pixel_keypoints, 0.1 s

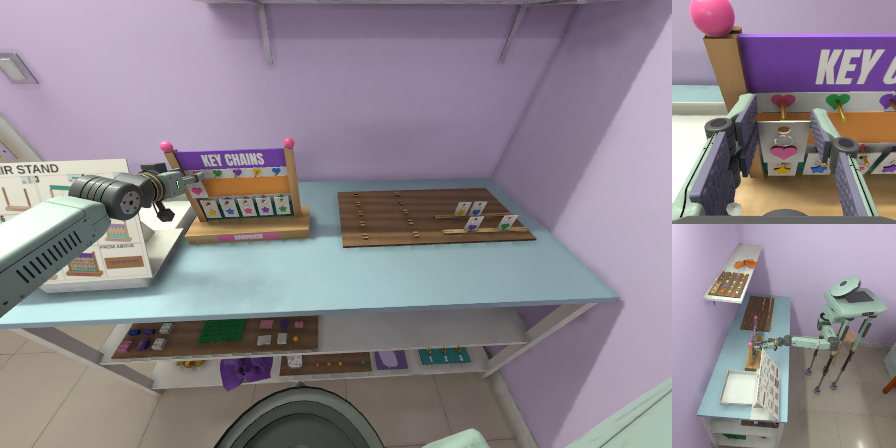R -409 -130 619, -6 -34 94, 100 -4 5, 45. Base. Head -21 42. Camera 551, 0 -75 -66

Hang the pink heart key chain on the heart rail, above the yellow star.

R326437516344427513364426513 B500500500 E501500
